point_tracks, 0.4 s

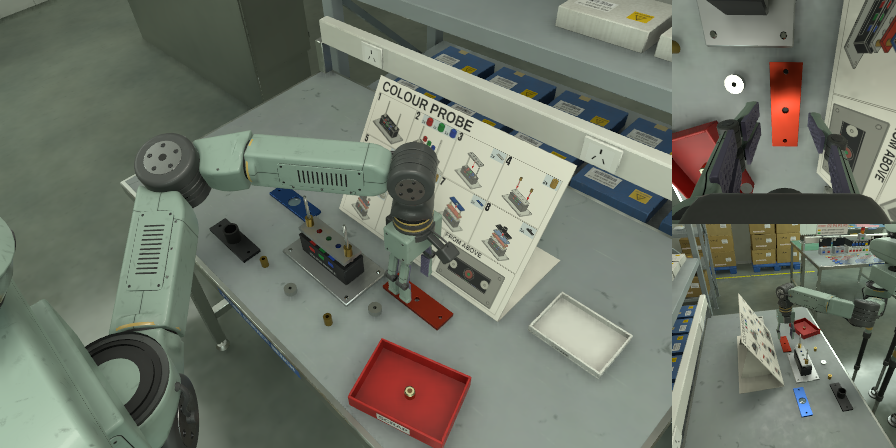R 137 96 936, 11 68 72, 74 -54 40, 56. Base. Camera 820, -11 -69 -72
0: (412.0, 231.5, 0.849)
1: (397.4, 289.7, 0.921)
2: (426.5, 264.9, 0.951)
base: (0.000, 0.000, 0.000)

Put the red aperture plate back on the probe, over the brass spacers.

0: (415.2, 235.3, 0.850)
1: (400.8, 293.1, 0.922)
2: (429.8, 268.1, 0.952)
